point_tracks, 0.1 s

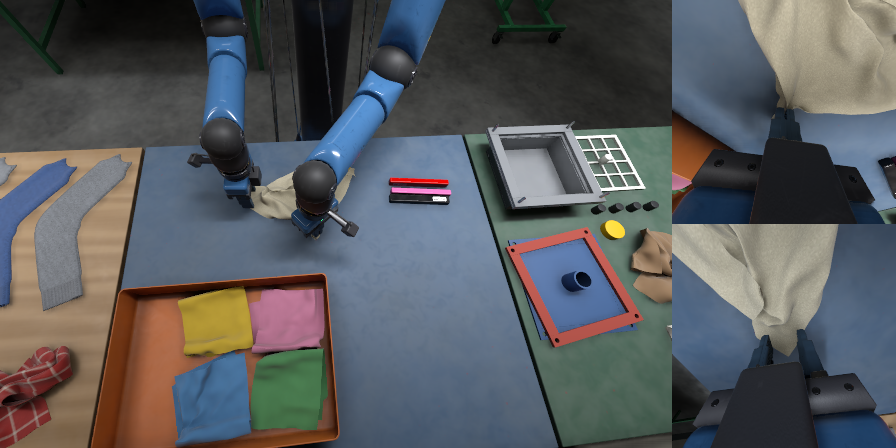R -221 -70 762, -6 39 92, 2 92 -38, 36. L -50 14 733, -6 39 92, 72 -63 31, 2. Base. Camera 704, 6 -39 -92
0: (235.8, 169.1, 0.651)
1: (248.5, 185.4, 0.773)
2: (246.5, 205.3, 0.751)
10: (314.1, 207.0, 0.622)
11: (317.7, 225.8, 0.736)
12: (311.1, 231.4, 0.729)
base: (0.000, 0.000, 0.000)

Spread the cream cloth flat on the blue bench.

0: (236.2, 170.1, 0.655)
1: (248.8, 186.4, 0.776)
2: (246.7, 206.1, 0.754)
10: (314.1, 207.0, 0.622)
11: (317.5, 226.0, 0.736)
12: (311.4, 231.2, 0.730)
